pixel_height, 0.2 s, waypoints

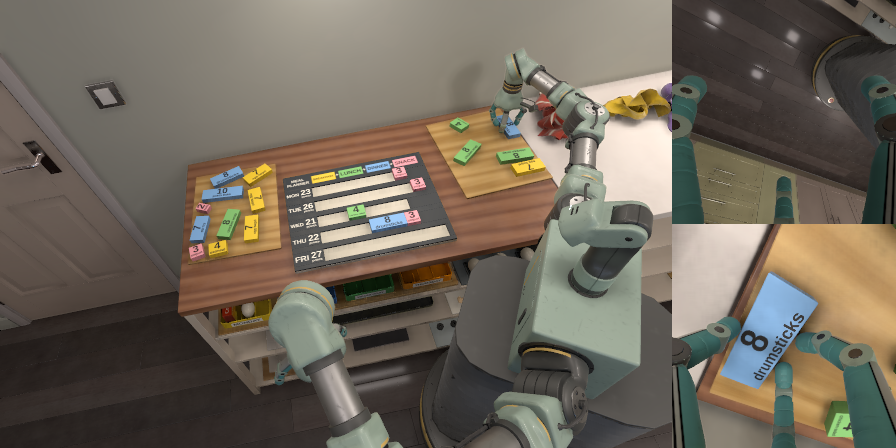R 492 1012 1180, 0 100 0, -98 0 -20, 47, tips 0 -52 147, 18 11 147, -18 10 147. L -97 752 245, 0 100 0, 40 0 92, 142, tips 0 82 147, 71 -41 147, -71 -41 147. Base. Camera 1041, -8 79 61, 99 10 0

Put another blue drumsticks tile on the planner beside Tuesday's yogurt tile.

R501124030500500500484t500506500i492495500m508496500 L323371289500500500500 B500500500
